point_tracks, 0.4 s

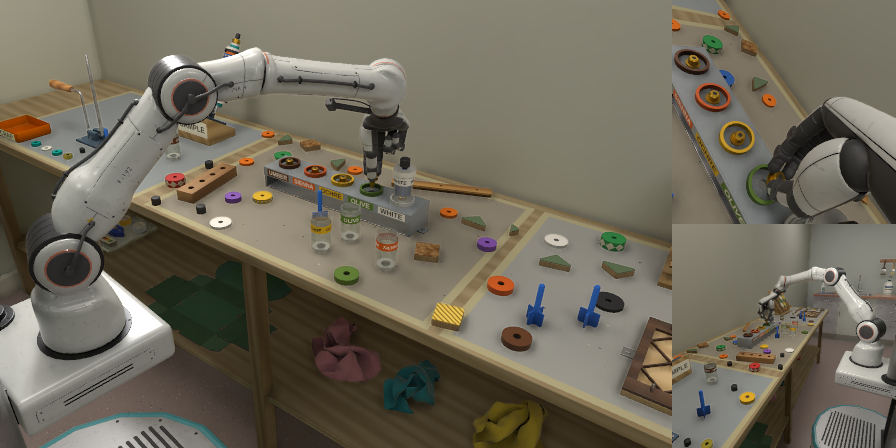R 91 -132 1416, -1 86 50, 12 -50 86, 8, tips 22 51 177, 34 78 178, 9 82 178, -14 61 79, -31 59 72. Base. Camera 1518, 1 -86 -50
0: (373.9, 123.5, 1.356)
1: (371.2, 172.0, 1.404)
2: (371.9, 167.3, 1.428)
3: (0.022, 0.051, 0.177)
4: (0.034, 0.078, 0.178)
5: (0.009, 0.082, 0.178)
6: (-0.014, 0.061, 0.079)
7: (-0.031, 0.059, 0.072)
base: (0.000, 0.000, 0.000)

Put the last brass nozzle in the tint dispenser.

0: (373.0, 123.3, 1.357)
1: (370.6, 171.1, 1.409)
2: (371.1, 167.7, 1.426)
3: (0.023, 0.064, 0.173)
4: (0.033, 0.073, 0.176)
5: (0.009, 0.075, 0.175)
6: (-0.015, 0.060, 0.079)
